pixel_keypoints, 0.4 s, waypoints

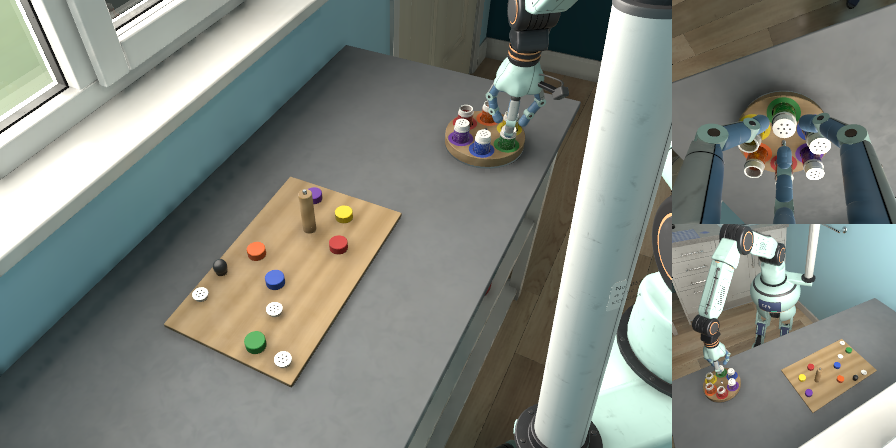R 360 -209 1234, 5 68 73, -97 20 -11, 39, tips 0 -27 147, 24 14 147, -24 14 147. Base. Camera 854, -6 -69 -72

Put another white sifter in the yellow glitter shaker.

R657283459664359459634362464t500500500i500500500m500500500 B500500500
